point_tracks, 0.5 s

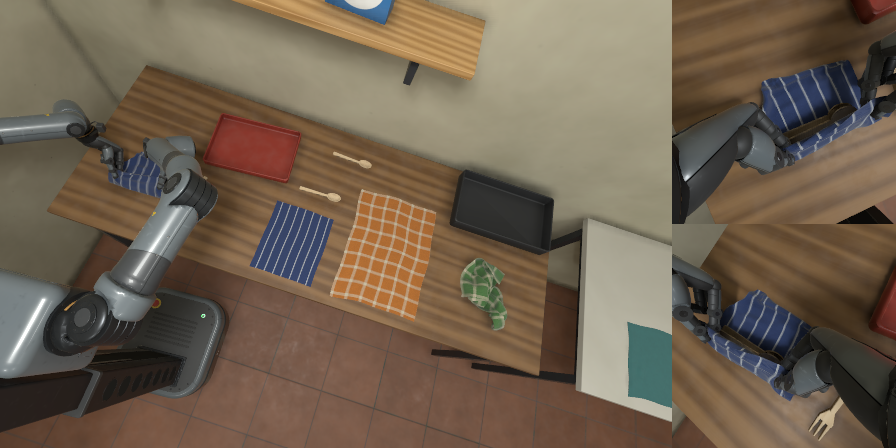R -600 -137 1148, -59 74 31, -8 -44 89, 0, tips 16 39 124, 24 51 125, 6 49 125, -14 43 56. L -751 -174 1145, 6 95 31, -10 32 -94, 0, tips 17 -38 124, 24 -50 125, 6 -48 125, -14 -43 57. Base. Camera 1146, 11 -33 -94
0: (176.0, 155.0, 1.111)
1: (159.3, 184.2, 1.139)
2: (161.5, 182.2, 1.157)
3: (0.016, 0.039, 0.124)
4: (0.024, 0.051, 0.125)
5: (0.006, 0.049, 0.125)
6: (-0.014, 0.043, 0.056)
10: (106.4, 136.4, 1.108)
11: (114.0, 172.9, 1.136)
12: (118.1, 171.9, 1.155)
13: (0.017, -0.038, 0.124)
14: (0.024, -0.050, 0.125)
15: (0.006, -0.048, 0.125)
16: (-0.014, -0.043, 0.057)
base: (0.000, 0.000, 0.000)

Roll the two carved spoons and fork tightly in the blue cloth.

0: (178.0, 153.5, 1.118)
1: (161.2, 182.4, 1.146)
2: (163.5, 180.5, 1.164)
3: (0.018, 0.058, 0.118)
4: (0.023, 0.039, 0.121)
5: (0.006, 0.039, 0.120)
6: (-0.013, 0.042, 0.056)
10: (107.5, 135.2, 1.112)
11: (115.0, 171.6, 1.140)
12: (119.2, 170.6, 1.159)
13: (0.019, -0.057, 0.118)
14: (0.023, -0.040, 0.121)
15: (0.006, -0.039, 0.120)
